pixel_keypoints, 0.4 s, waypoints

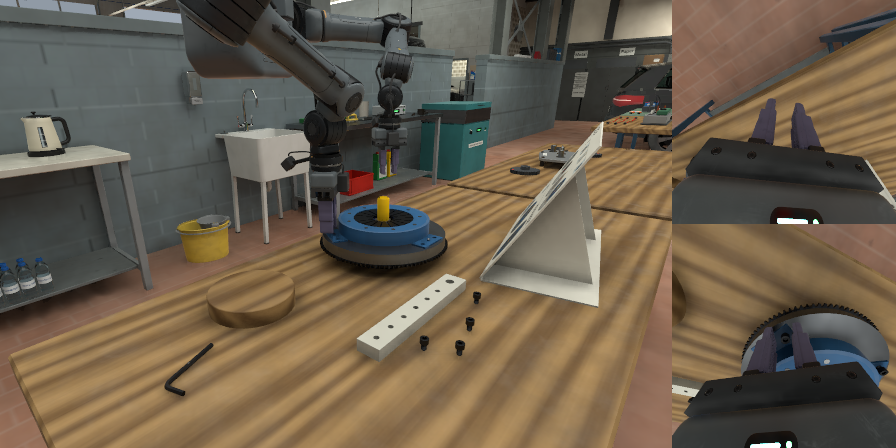R -17 2 856, 3 94 33, 17 -33 93, 25. L 158 -164 1180, 2 94 33, 99 -7 14, 25. Base. Camera 1218, -2 -94 -33

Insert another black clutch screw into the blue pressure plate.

R490391467490480467492471469 B500500500
